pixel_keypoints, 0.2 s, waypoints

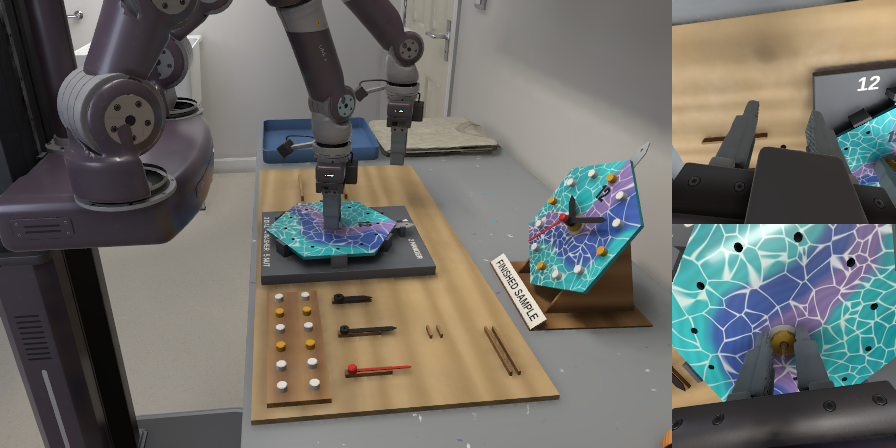R -7 -10 1026, 0 89 46, 10 -46 88, 24. L 134 -149 1166, 0 89 45, -19 44 -88, 51. Base. Camera 530, 0 -89 -46

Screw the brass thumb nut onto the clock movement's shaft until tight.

R495401500492493512499487488 L564312499559404500562387500 B500500500
